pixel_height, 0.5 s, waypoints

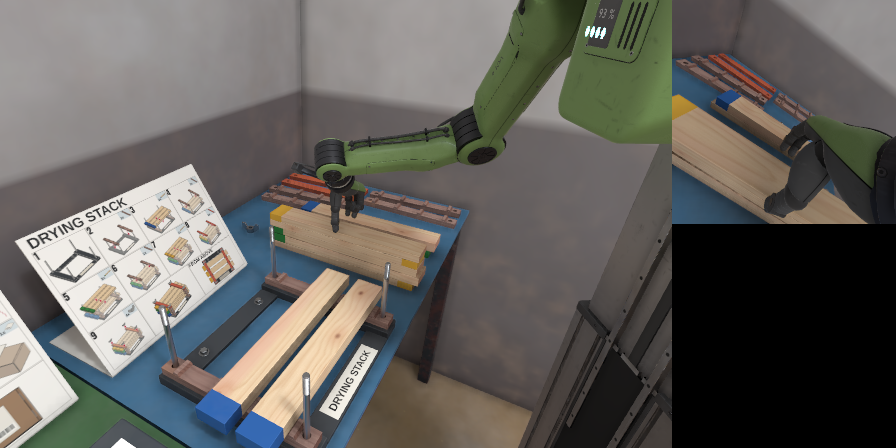R 32 484 872, -1 100 2, 47 -2 88, 67, tips 15 5 125, 24 88 126, 6 88 126, -10 40 66. Base. Camera 609, 1 50 87, 100 -3 0

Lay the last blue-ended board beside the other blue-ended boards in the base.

R346202151507489494501t500500500i500500500m500500500r500500500 B500500500
